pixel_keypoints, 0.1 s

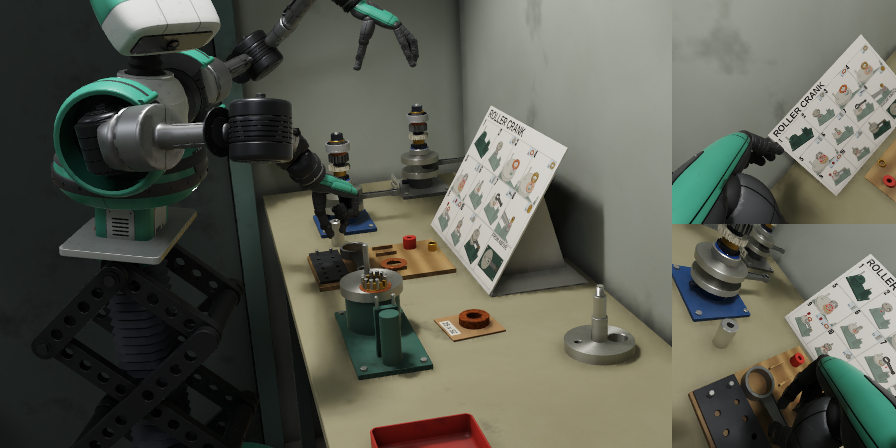R 1 11 1744, 10 94 33, 77 -28 57, 7, tips 15 31 124, 15 62 125, 7 44 74, -10 41 66, -22 39 59. L 105 -343 1847, 9 95 31, -99 5 13, 96, tips 15 12 123, 21 -106 124, 4 -106 125, -13 -107 122, -28 -104 102. Base. Camera 660, -8 -94 -32

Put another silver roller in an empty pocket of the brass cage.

R490433528491519527501512530t500500500i500500500m500500500r500500500l500500500 L544173500 B500500500
